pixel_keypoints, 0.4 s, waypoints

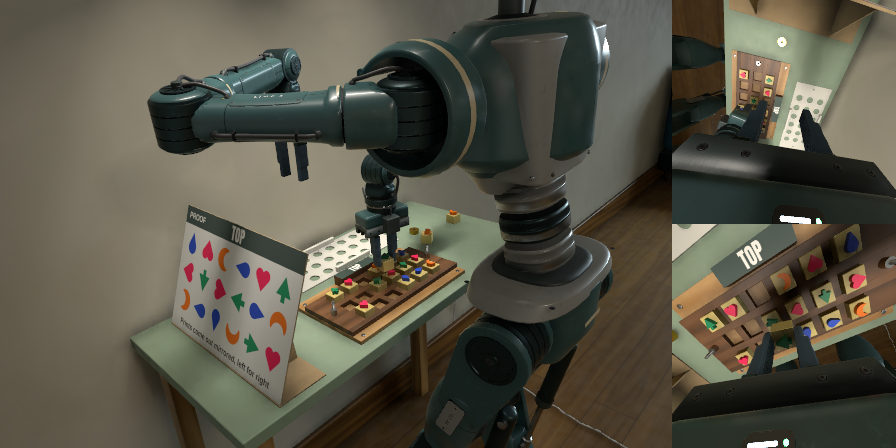R 109 77 1142, 10 91 40, 87 -27 42, 28. L -85 -105 1035, 9 92 39, -69 -23 69, 46. Base. Camera 628, -9 -91 -40

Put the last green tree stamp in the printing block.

R537510451534592450547581455 L450334500
